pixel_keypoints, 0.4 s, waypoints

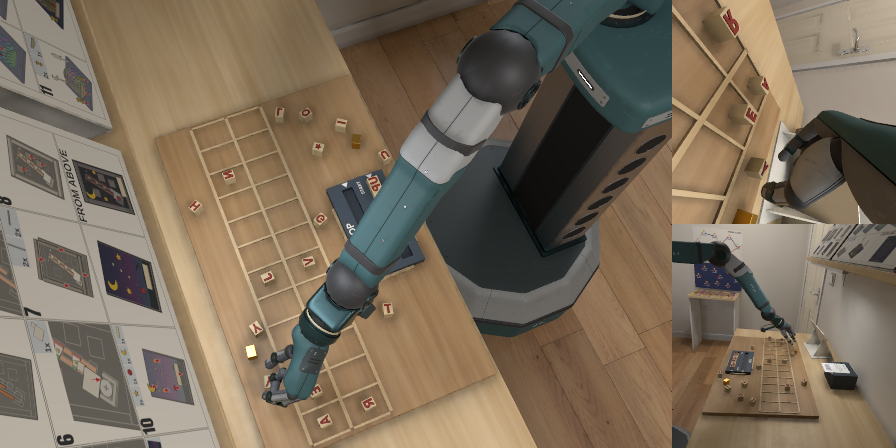R -104 247 1136, -64 27 72, -6 92 -39, 20, tips 15 22 125, 15 71 126, 6 44 74. Base. Camera 1206, 2 -39 -92

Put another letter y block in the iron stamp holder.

R485718519435711513433753511t500500500i500500500m500500499 B500500500
